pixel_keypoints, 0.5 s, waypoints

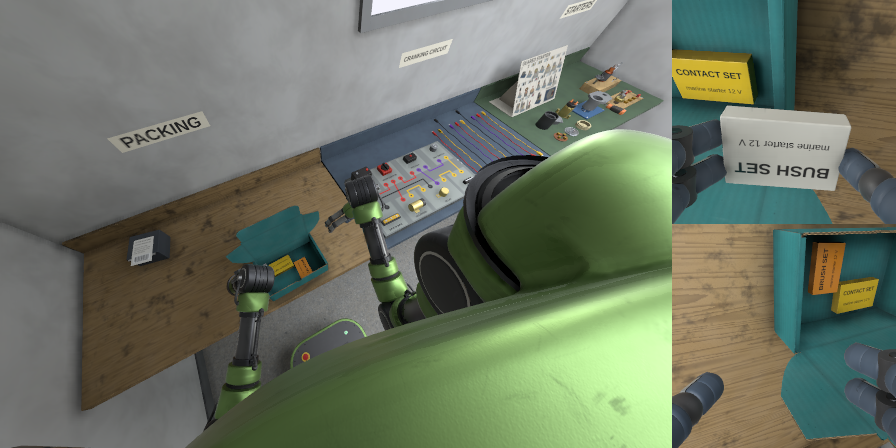R 11 -2 807, -48 46 75, -72 28 -63, 72, tips 0 -45 146, 12 44 147, -12 44 147. L -296 185 803, -10 5 99, -90 42 -11, 64, tips 0 40 145, 12 -41 146, -12 -41 147. Base. Camera 919, 0 -50 -87

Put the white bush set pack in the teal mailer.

R520472500512492504492504496t500500500i500500500m500500500 L437546630434562600450549607t500489499i500510499m500511499 B500500500
